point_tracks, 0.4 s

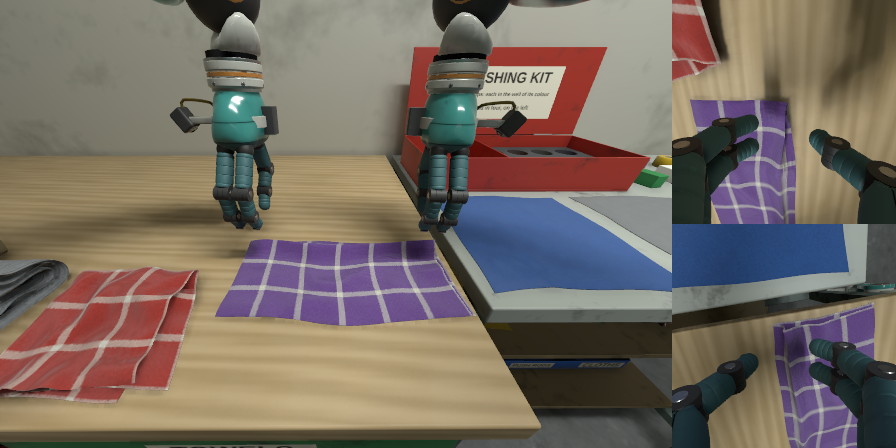R 132 -18 340, -1 89 45, -9 45 -89, 44, tips 0 -31 145, 12 30 147, -12 30 147. L -114 -22 343, -1 89 46, 9 -46 88, 44, tips 0 31 145, 12 -30 147, -12 -30 147. Base. Head 0 33. Camera 1055, 0 -84 -54
0: (446.0, 118.0, 0.286)
1: (422.6, 201.9, 0.369)
2: (434.0, 220.3, 0.312)
3: (0.000, -0.031, 0.145)
4: (0.012, 0.030, 0.147)
5: (-0.012, 0.030, 0.147)
10: (240.9, 116.0, 0.288)
11: (263.3, 199.4, 0.372)
12: (245.8, 217.6, 0.315)
13: (0.000, 0.031, 0.145)
14: (0.012, -0.030, 0.147)
15: (-0.012, -0.030, 0.147)
base: (0.000, 0.000, 0.000)
head: (0.000, 0.576)

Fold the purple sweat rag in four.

0: (449.9, 104.8, 0.250)
1: (425.9, 196.9, 0.339)
2: (426.8, 219.3, 0.286)
3: (0.000, -0.032, 0.146)
10: (242.1, 98.3, 0.265)
11: (271.2, 187.5, 0.355)
12: (245.1, 207.2, 0.303)
